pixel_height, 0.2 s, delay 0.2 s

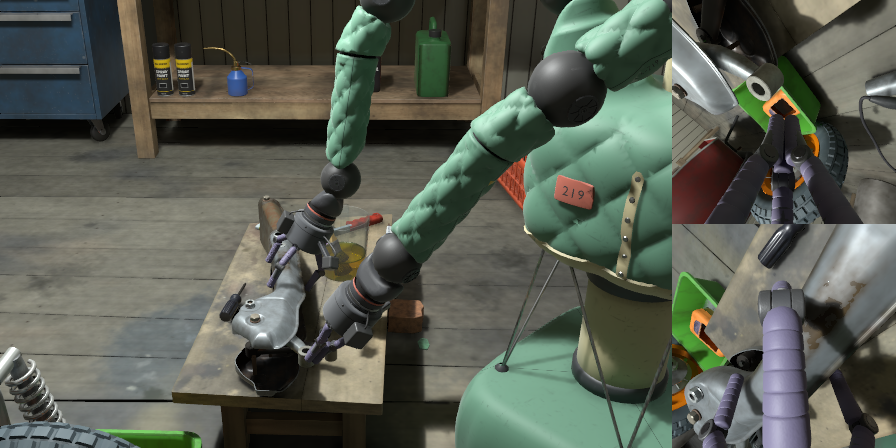R -117 774 1325, -50 87 -6, 34 25 91, 101. L -44 761 1050, -55 83 13, 80 56 -23, 2. Camera 891, 0 44 90, 100 1 0

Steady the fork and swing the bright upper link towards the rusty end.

R280278117500500500455 L302368097500501500498
